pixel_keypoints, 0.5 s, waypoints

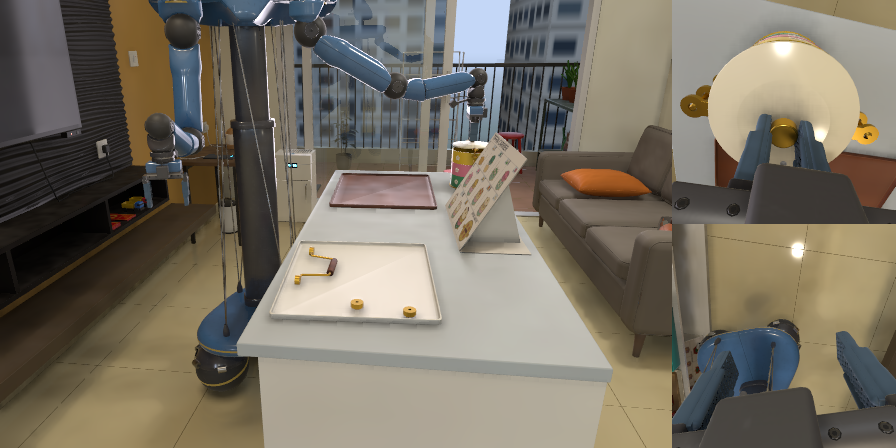R -500 -66 1488, 2 96 29, -98 7 -17, 94. L 536 -340 1960, 1 94 33, -12 33 -94, 25. Base. Camera 1361, -1 -94 -34

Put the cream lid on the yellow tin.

R328406500 L637328502635377498633373506 B500500500
